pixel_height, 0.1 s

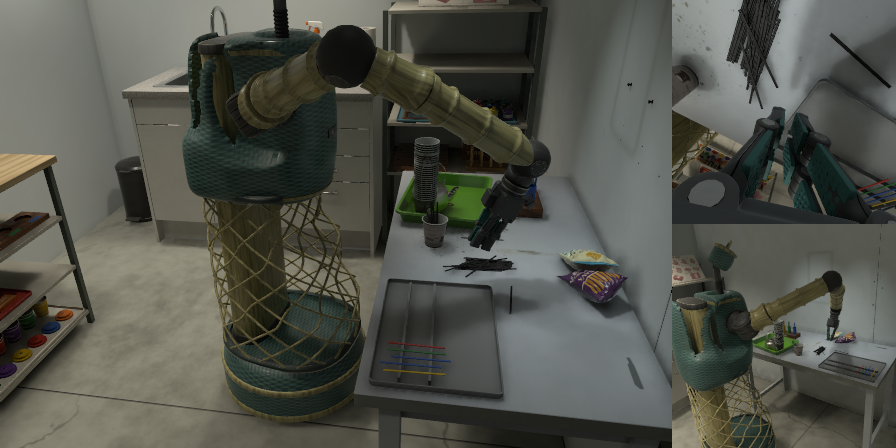R 332 648 1183, -37 92 10, 2 11 -99, 11. Base. Camera 778, -2 45 89, 100 4 0

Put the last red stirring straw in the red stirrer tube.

R476253122498502508500 B500500500
